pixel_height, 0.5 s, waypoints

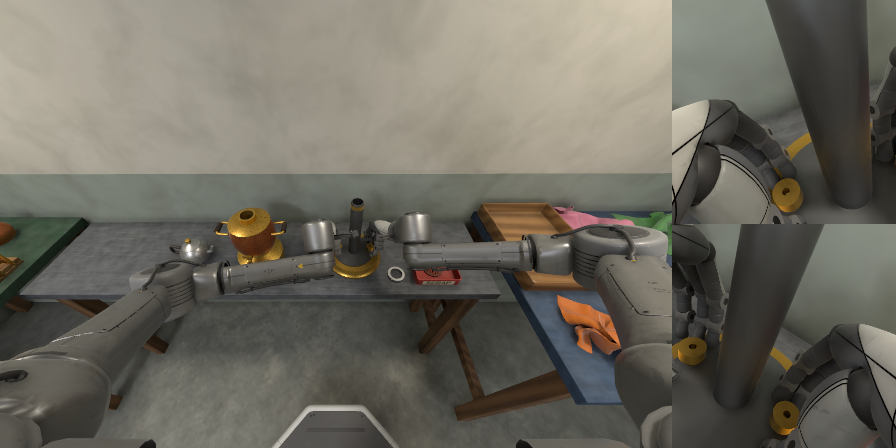R 114 634 498, -24 97 -6, -20 1 98, 30, tips 15 28 134, 25 76 135, 7 73 134, -11 74 131. L 6 631 499, 27 96 4, 19 -1 -98, 32, tips 15 -28 134, 25 -76 135, 6 -77 135, -11 -74 132. Base. Head 0 46. Camera 685, 0 72 69, 100 0 0

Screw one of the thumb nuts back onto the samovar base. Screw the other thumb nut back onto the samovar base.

R369246052500430503499t500500500i500498500m500501501r500500500 L337246055501428502498t500500500i500501500m500503500r500500500 B500500500
